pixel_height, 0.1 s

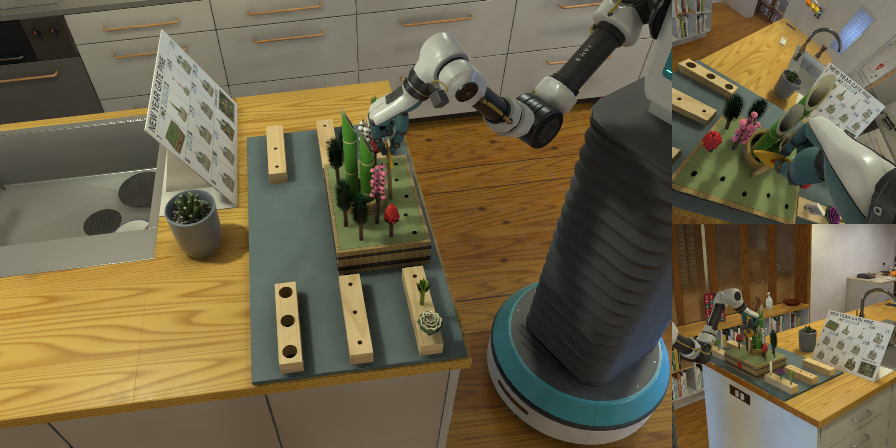R 62 825 957, 1 100 -7, -100 0 -1, 0, tips 15 40 124, 16 54 125, 6 45 63, -10 43 56, -22 42 51. Base. Camera 1054, -4 74 67, 100 6 0

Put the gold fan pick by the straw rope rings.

R390151221500500505500t502513495i502487495m500500500r500500500l500500500 B500500500
